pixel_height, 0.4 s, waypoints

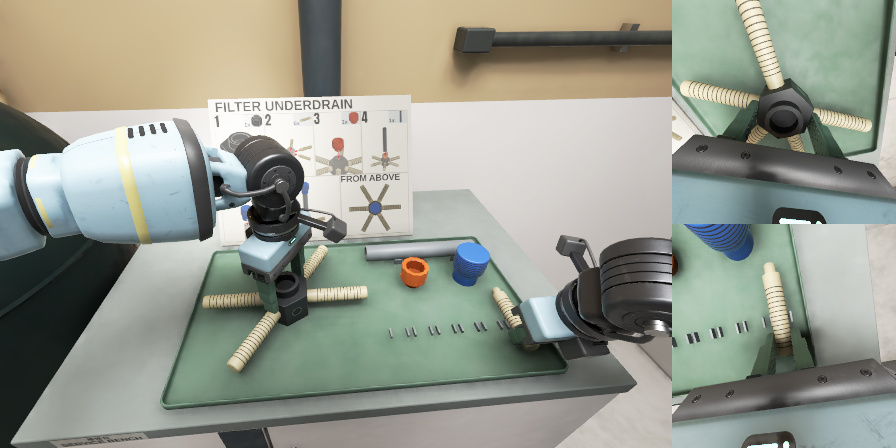R 289 410 267, -2 93 36, 100 -2 9, 21. L -82 376 332, 0 100 0, -43 0 -90, 68. Base. Head -6 37. Camera 430, 0 60 80, 100 0 0

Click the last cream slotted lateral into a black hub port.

R528332027500500500492 L284286054500500500489
